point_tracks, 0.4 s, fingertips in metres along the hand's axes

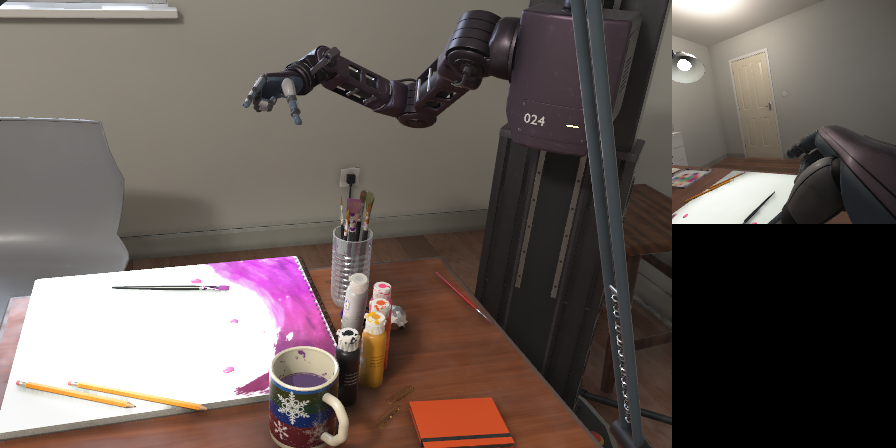R -115 -202 1176, 0 84 -55, -89 -24 -37, 61, tips 13 -11 103, 13 89 104, 5 36 62, -9 34 56, -18 33 50. Camera 572, 4 -90 -43
0: (274.6, 63.7, 1.241)
1: (291.8, 117.5, 1.191)
2: (250.1, 103.7, 1.160)
3 thumb: (0.013, -0.011, 0.103)
4 index: (0.013, 0.089, 0.104)
5 middle: (0.005, 0.036, 0.062)
6 ring: (-0.009, 0.034, 0.056)
7 little: (-0.018, 0.033, 0.050)

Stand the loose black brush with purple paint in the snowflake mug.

0: (258.2, 78.6, 1.210)
1: (270.5, 138.2, 1.173)
2: (238.6, 127.6, 1.143)
3 thumb: (0.013, 0.001, 0.099)
4 index: (0.013, 0.074, 0.097)
5 middle: (0.005, 0.037, 0.062)
